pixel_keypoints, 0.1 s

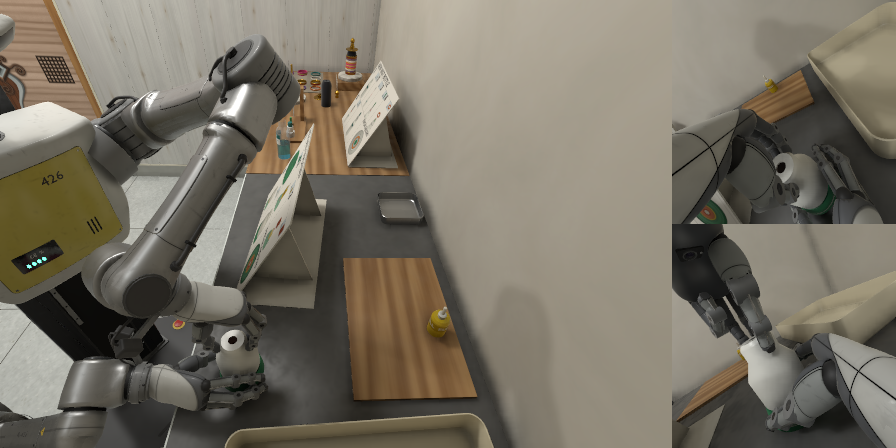R -194 264 645, 63 -13 77, 75 35 -56, 94, tips 13 16 138, 26 123 130, 7 130 132, -15 104 132. L -184 212 584, -5 75 66, -95 16 -25, 39, tips 14 -24 134, 26 -78 135, 7 -81 135, -11 -45 61. Camera 668, 4 -74 -67

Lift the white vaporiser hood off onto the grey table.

R340748502386680495416724508t503520498i500504498m500500500r501483501 L384617500386688493407663509t502471491i498516496m500515496r500499499
